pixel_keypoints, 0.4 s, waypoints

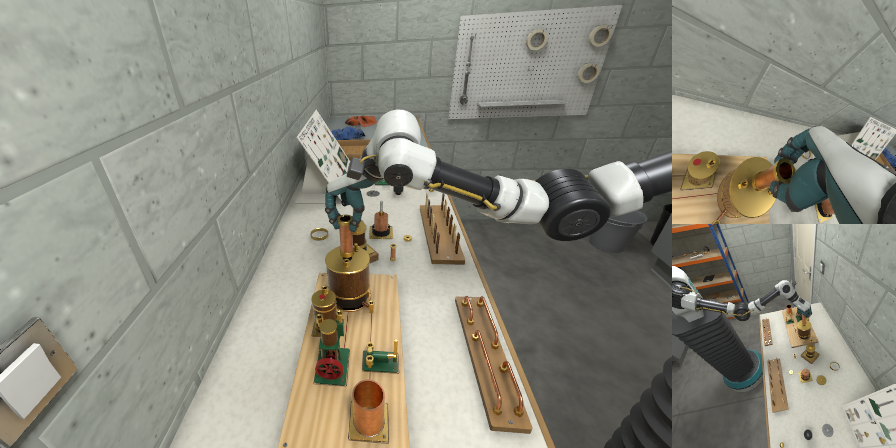R 20 -1 698, 5 86 51, -80 -27 53, 19, tips 15 28 124, 25 62 126, 6 62 125, -11 43 56, -22 42 51. Base. Camera 592, -6 -85 -52

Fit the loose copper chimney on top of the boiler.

R507426508514505513504501501t502523493i497487495m500491496r500500500l501499500 B500500500
